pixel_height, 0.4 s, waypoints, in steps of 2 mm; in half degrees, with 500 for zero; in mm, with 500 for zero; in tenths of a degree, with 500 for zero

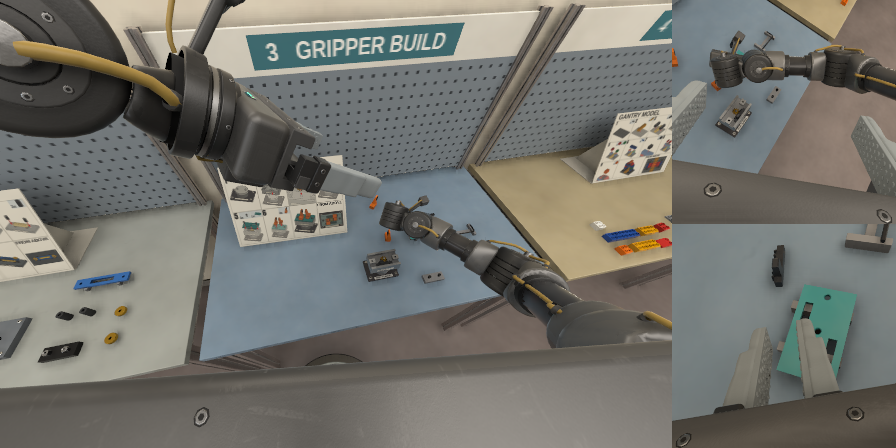R 293 661 509, 58 67 46, 62 0 -78, 20. L -1 162 212, 72 59 36, 52 -12 -85, 110. Base. Camera 1611, 0 80 59, 100 0 0

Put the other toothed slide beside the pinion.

R422210467503525496500 L334158725500500500500 B500500500
